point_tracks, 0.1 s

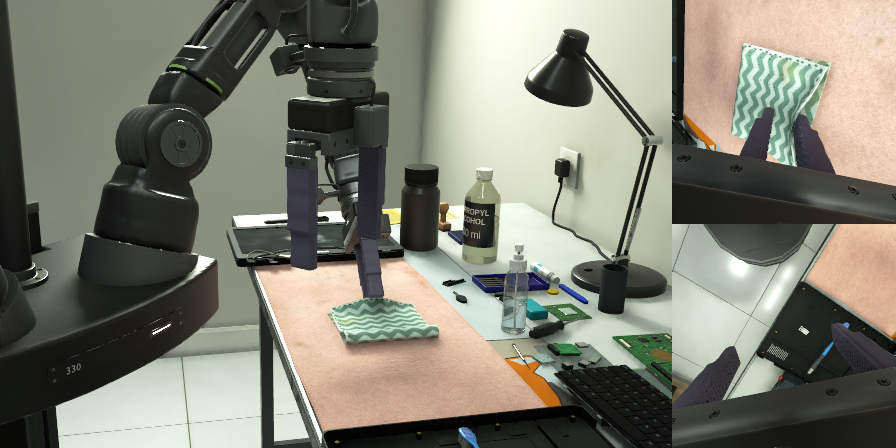R 3 16 817, -1 96 27, 54 -22 81, 110. L 61 114 1340, 13 91 -39, -17 41 90, 26. Camera 514, 1 -96 -27
0: (339.4, 119.0, 0.785)
1: (300.3, 255.9, 0.764)
2: (370.2, 224.7, 0.870)
10: (361.5, 225.9, 1.387)
11: (369.4, 297.6, 1.360)
12: (375.1, 288.1, 1.319)

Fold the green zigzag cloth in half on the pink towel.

0: (339.2, 118.9, 0.785)
1: (300.3, 255.9, 0.764)
2: (370.3, 224.5, 0.870)
10: (358.5, 207.5, 1.406)
11: (365.8, 277.9, 1.379)
12: (371.3, 268.0, 1.338)
